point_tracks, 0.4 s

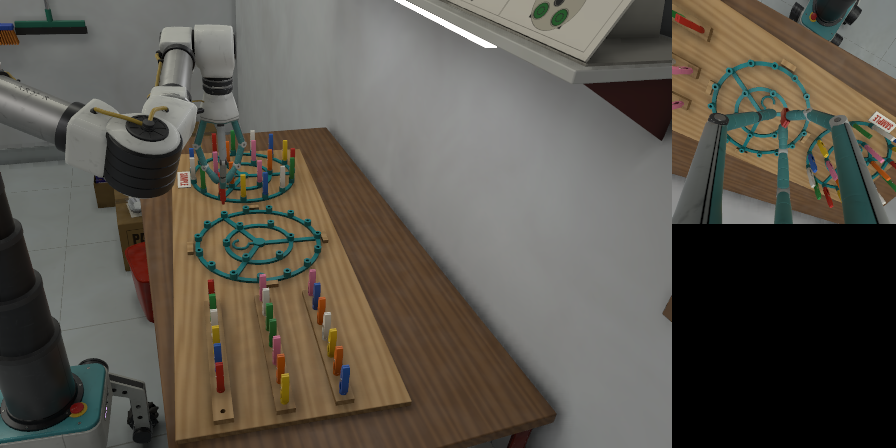R -251 -98 1224, -7 84 54, -25 -54 81, 16, tips 0 -20 200, 10 4 199, -10 4 199. Base. Camera 769, 7 -84 -54
0: (218.8, 127.8, 1.159)
1: (221.8, 182.4, 1.209)
2: (220.5, 174.7, 1.238)
3: (0.000, -0.020, 0.200)
4: (0.010, 0.004, 0.199)
5: (-0.010, 0.004, 0.199)
base: (0.000, 0.000, 0.000)

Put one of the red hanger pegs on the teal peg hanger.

0: (218.8, 114.1, 1.220)
1: (221.6, 165.0, 1.277)
2: (220.9, 160.8, 1.294)
4: (0.004, 0.004, 0.197)
5: (-0.004, 0.004, 0.197)
